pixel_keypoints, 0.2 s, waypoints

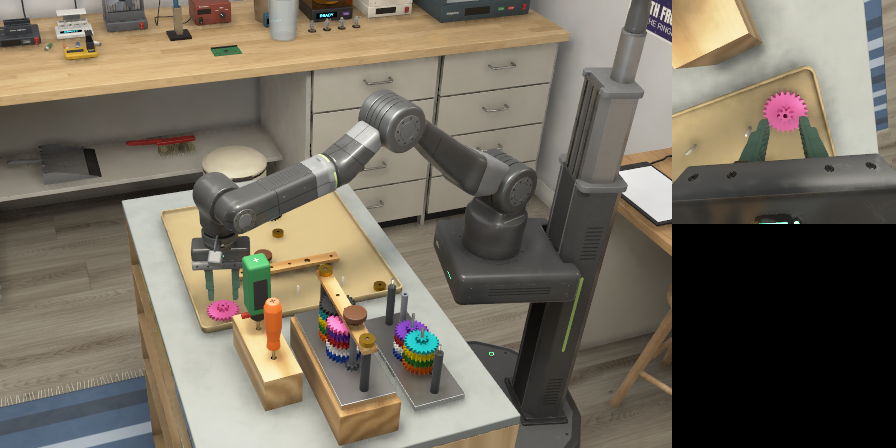R -225 137 1671, -3 84 54, -99 3 -10, 36. Base. Camera 1084, 3 -84 -55

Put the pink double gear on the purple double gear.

R384531500401606499373604502 B501500500
